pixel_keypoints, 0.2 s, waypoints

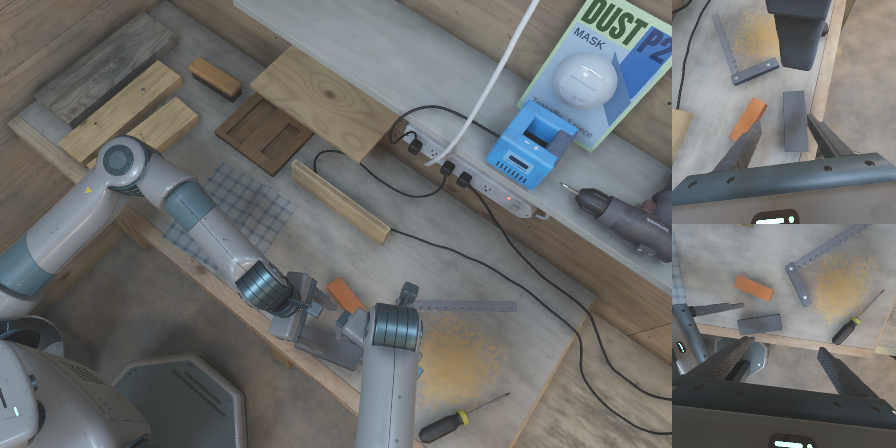R 66 250 944, -6 38 92, 79 58 -19, 128. L -26 227 1085, 41 46 79, -27 89 -38, 85. Base. Camera 1193, 6 -38 -92

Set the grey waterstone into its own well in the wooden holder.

R541680500503659500565732500 L467651517485711513500643513 B500500500
